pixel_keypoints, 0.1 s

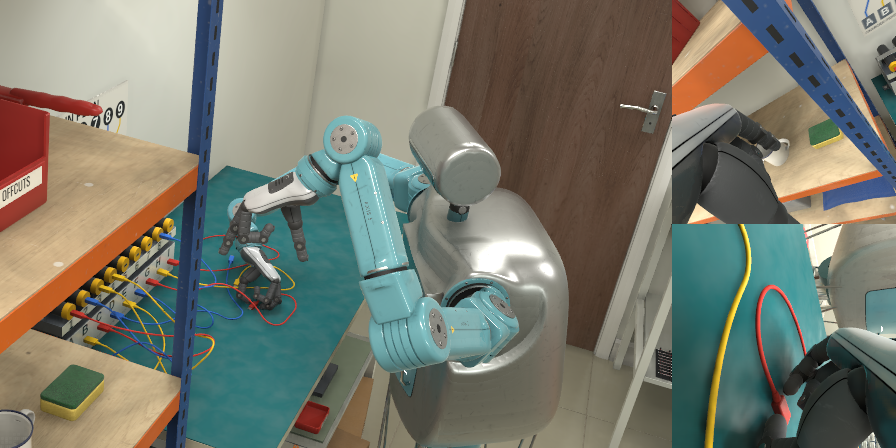R -193 195 2100, -35 93 -9, 90 31 -31, 13, tips 18 28 106, 18 67 107, 6 44 74. L -108 40 1345, -14 88 46, 99 8 14, 72, tips 15 12 123, 16 -105 124, 6 -44 74. Base. Camera 1938, 14 -88 -46

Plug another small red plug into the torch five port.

R435552500412621500422626501t500505500i500496500m500499499 L436431500458543500394535500t500500500i500500500m500500500 B500500500
